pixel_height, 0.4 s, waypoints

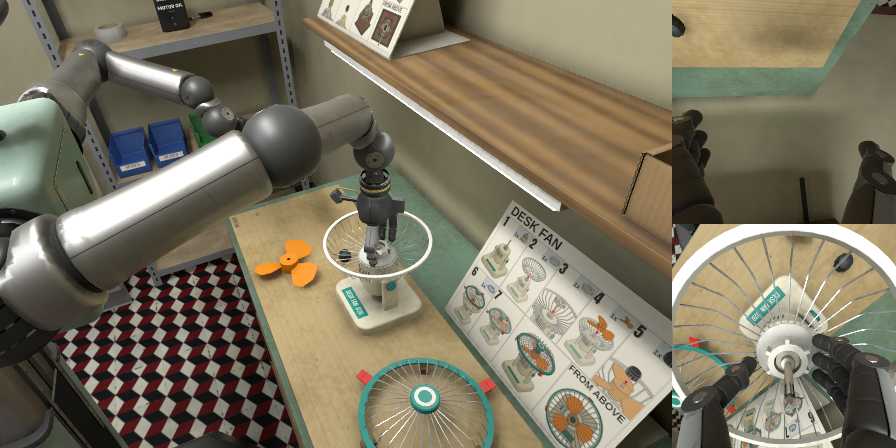R 27 654 760, -1 100 1, 29 0 96, 64, tips 0 -41 145, 23 40 147, 0 40 147, -23 40 146. L -160 595 1092, 67 64 39, -40 -13 91, 126, tips 0 92 134, 23 -91 135, 0 -90 136, -23 -90 136. Base. Camera 850, -6 61 79, 100 10 0

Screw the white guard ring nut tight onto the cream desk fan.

R378244197501403499500t500500500i500500500m500500500r500500500 L297152255t500500500i500500500m500500500r500499499 B500500500
